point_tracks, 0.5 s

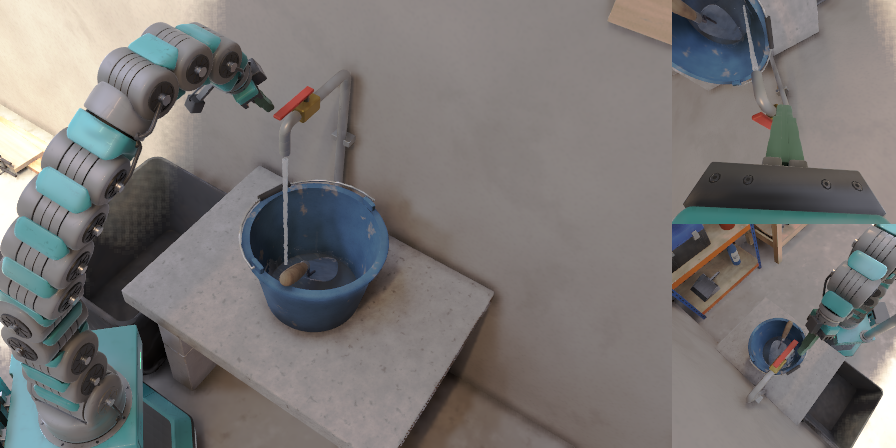R -129 -223 1236, 29 16 94, -47 -84 29, 0. Camera 1298, 5 -64 -76
0: (238.5, 79.7, 1.123)
1: (268.2, 107.6, 1.233)
2: (263.5, 99.2, 1.239)

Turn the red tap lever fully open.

0: (183.3, 96.4, 1.059)
1: (226.3, 136.0, 1.162)
2: (209.1, 103.4, 1.183)
